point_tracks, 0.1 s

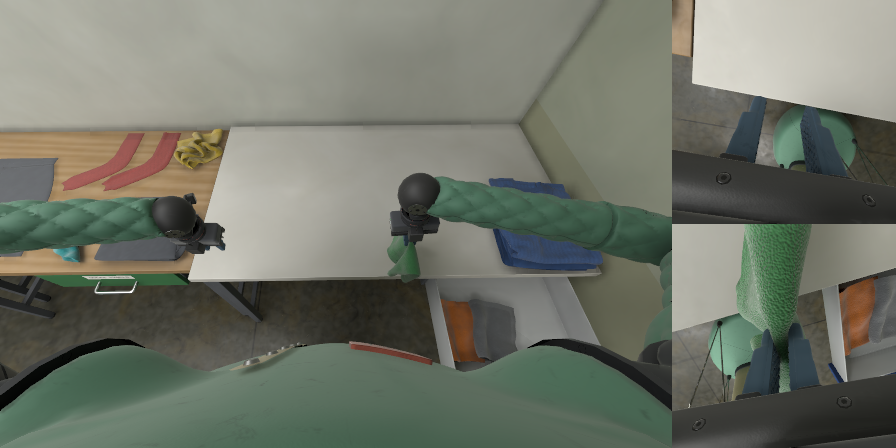R 203 46 742, 14 52 84, 99 -7 -12, 9. L -343 62 762, 0 37 93, 100 0 0, 32. Base. Head 0 58. Camera 1674, 0 -52 -85
0: (413.6, 215.9, 0.641)
1: (403.5, 240.0, 0.744)
2: (414.5, 239.2, 0.741)
10: (192.5, 230.4, 0.651)
11: (222.6, 245.1, 0.762)
12: (204.1, 245.1, 0.762)
base: (0.000, 0.000, 0.000)
head: (0.001, 1.013)

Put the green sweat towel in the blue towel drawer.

0: (429.8, 224.7, 0.630)
1: (418.4, 247.9, 0.732)
2: (427.8, 247.3, 0.729)
10: (192.6, 230.5, 0.650)
11: (222.7, 245.2, 0.762)
12: (204.1, 245.1, 0.762)
head: (0.002, 1.013)
